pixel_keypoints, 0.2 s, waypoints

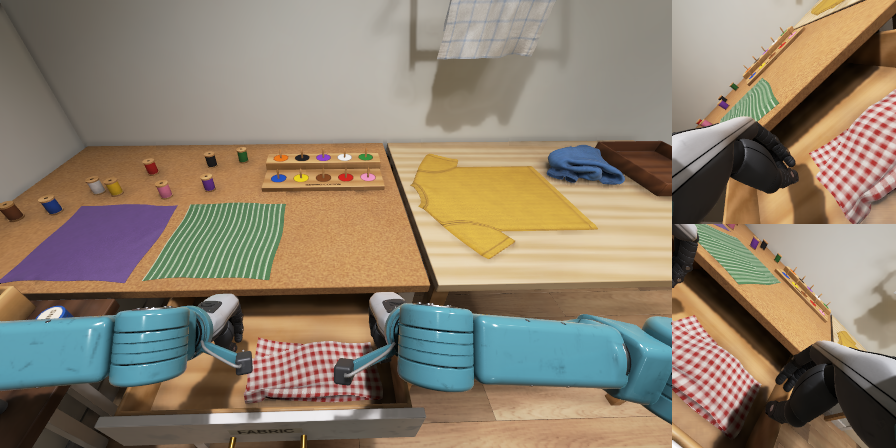R 72 193 481, 0 76 64, -4 -64 76, 26, tips 15 26 124, 21 67 125, 4 67 125. L -177 202 509, 0 76 65, 4 65 -76, 4, tips 15 -37 125, 21 -56 125, 4 -56 125. Base. Head 0 40. Camera 1260, 0 -76 -64

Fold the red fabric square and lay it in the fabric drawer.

R552609500t500500500i500500500m500500500 L383612513396691496403658521t500511500i500489500m500489500 B500500500
